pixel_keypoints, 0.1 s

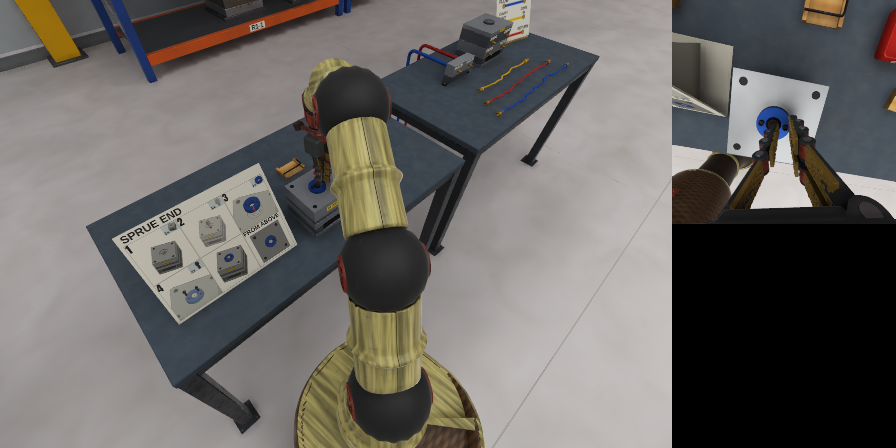R -47 -151 1059, 0 62 79, 57 -65 51, 16. Camera 910, 0 -62 -79

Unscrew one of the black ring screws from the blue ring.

R483387501482432506487428497
